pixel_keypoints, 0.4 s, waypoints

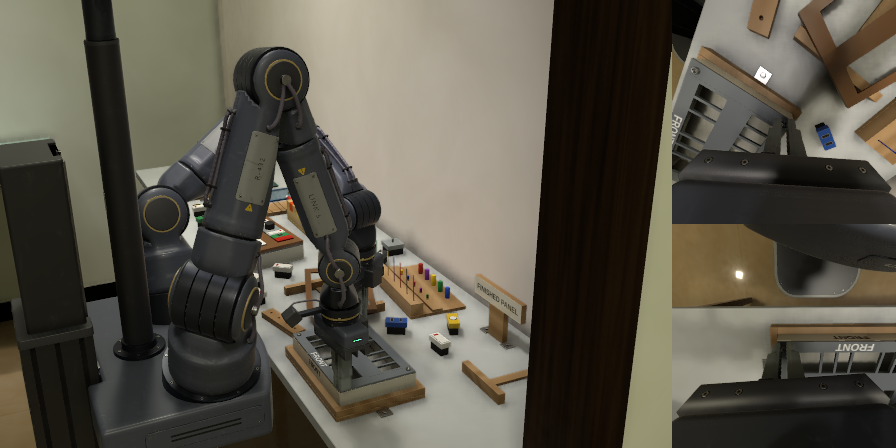R 11 269 1390, 3 93 36, -48 -30 82, 7. L 46 182 1612, 2 93 36, 60 -30 74, 7. Base. Camera 1576, -2 -93 -36

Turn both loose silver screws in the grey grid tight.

R503638501511740496498723505 L520552501528628504515641497 B500500500
